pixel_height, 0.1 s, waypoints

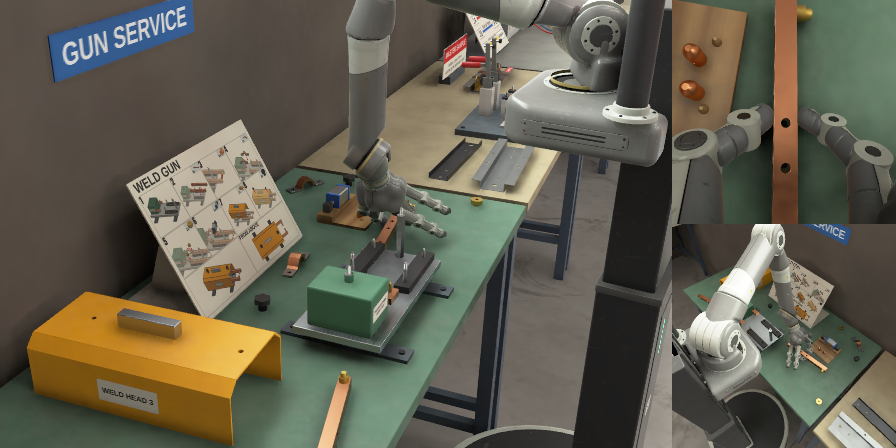R 133 826 1788, 24 80 55, 94 -6 -32, 20, tips 0 -21 176, 30 125 157, 0 22 178, -30 125 157. Base. Camera 851, 0 42 91, 100 0 0

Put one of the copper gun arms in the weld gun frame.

R391219024500500500482t500520491i500492507m500468486r500493506 B500500500
